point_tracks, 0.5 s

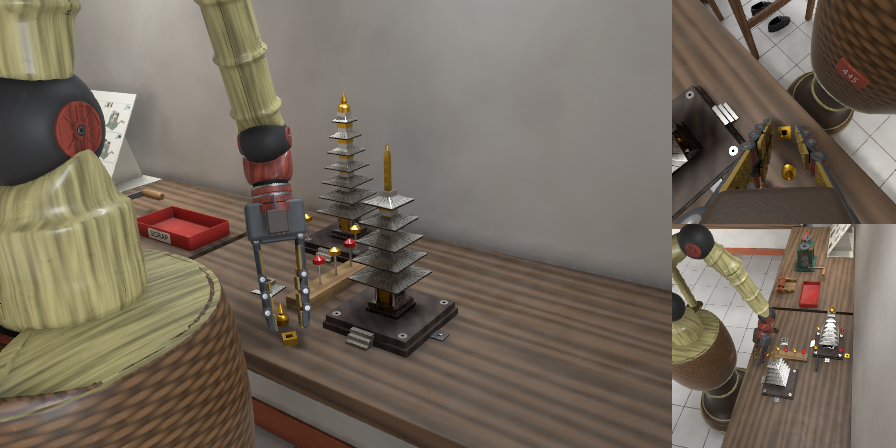R -76 143 968, 13 99 -5, -98 12 -17, 35. Base. Camera 514, -5 -93 -35
0: (276.6, 238.2, 0.974)
1: (303.8, 312.0, 0.972)
2: (268.7, 317.2, 0.963)
base: (0.000, 0.000, 0.000)

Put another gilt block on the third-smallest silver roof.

0: (276.8, 248.4, 0.978)
1: (293.7, 323.4, 0.974)
2: (281.0, 325.4, 0.970)
